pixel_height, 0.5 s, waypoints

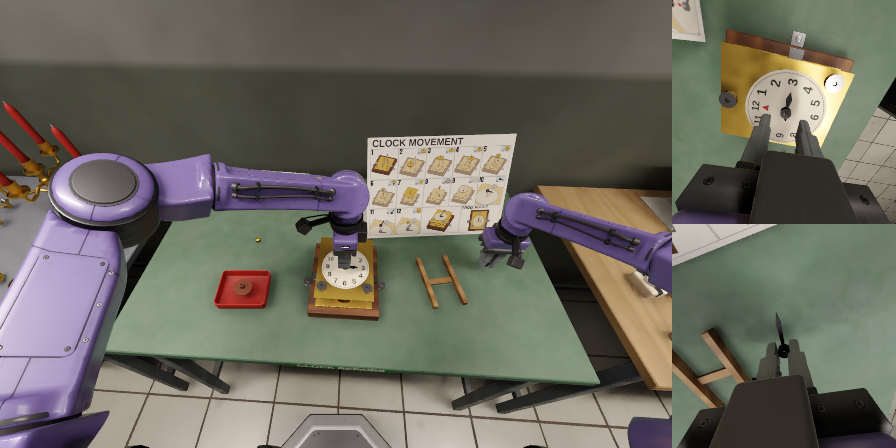R 417 652 410, 0 100 0, 100 0 -7, 15. L 20 559 367, 0 100 0, -3 0 -100, 34. Base. Head 0 50. Camera 696, 0 77 64, 100 0 0

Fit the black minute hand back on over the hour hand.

R435256097500500500485 L292238104499433500500 B500500500
